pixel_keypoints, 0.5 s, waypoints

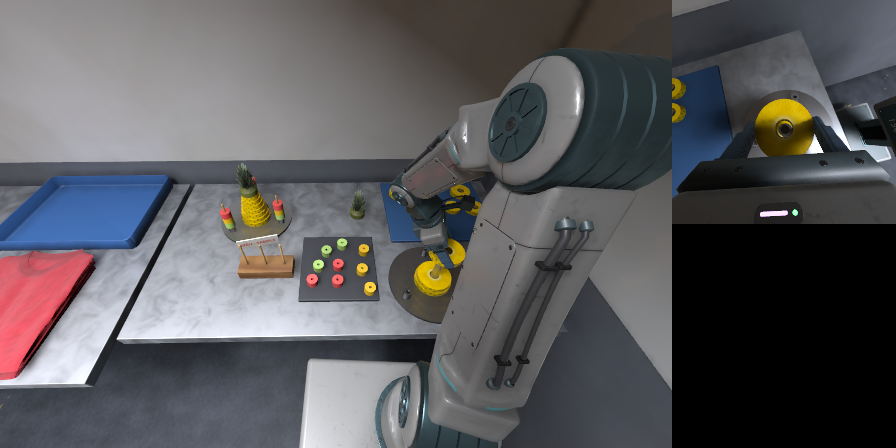R 281 64 677, 55 64 54, -21 73 -65, 80. Base. Camera 715, 0 -67 -75

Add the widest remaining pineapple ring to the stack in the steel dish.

R587510553603531543605574554 B500500500
